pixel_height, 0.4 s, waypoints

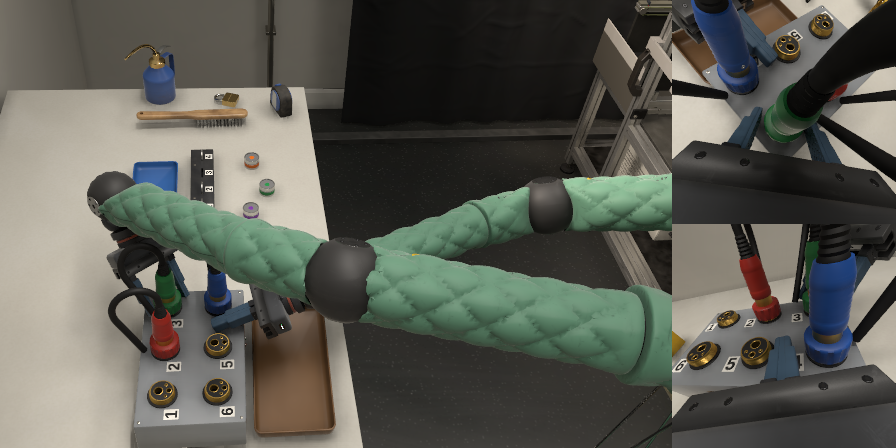R -126 1090 821, -91 33 -25, -27 0 96, 0. L -224 1083 863, 45 75 -48, -72 0 -69, 59. Camera 1183, 5 71 70, 100 -8 0

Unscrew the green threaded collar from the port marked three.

R219324090500500499500 L166299102500562500500
